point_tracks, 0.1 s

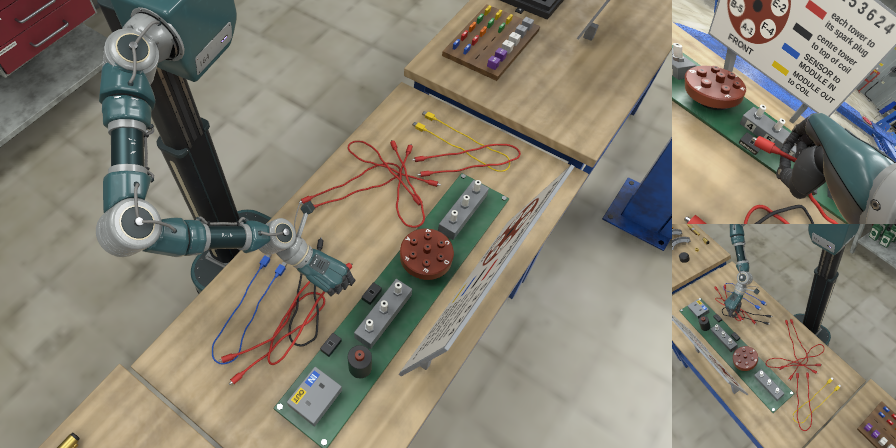R 12 141 1402, 26 48 84, 84 31 -44, 0, tips 16 41 105, 20 49 107, 6 45 63, -10 44 56, -23 42 50. Base. Camera 2181, -5 -53 -85
0: (326.5, 260.3, 1.301)
1: (336.6, 280.2, 1.406)
2: (343.7, 283.1, 1.397)
3: (0.016, 0.041, 0.105)
4: (0.020, 0.049, 0.107)
5: (0.006, 0.045, 0.063)
6: (-0.010, 0.044, 0.056)
7: (-0.023, 0.042, 0.050)
base: (0.000, 0.000, 0.000)

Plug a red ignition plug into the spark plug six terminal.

0: (324.3, 265.5, 1.324)
1: (335.2, 280.0, 1.433)
2: (341.7, 283.9, 1.424)
3: (0.020, 0.058, 0.094)
4: (0.024, 0.034, 0.095)
5: (0.006, 0.045, 0.062)
6: (-0.010, 0.043, 0.055)
7: (-0.022, 0.042, 0.051)
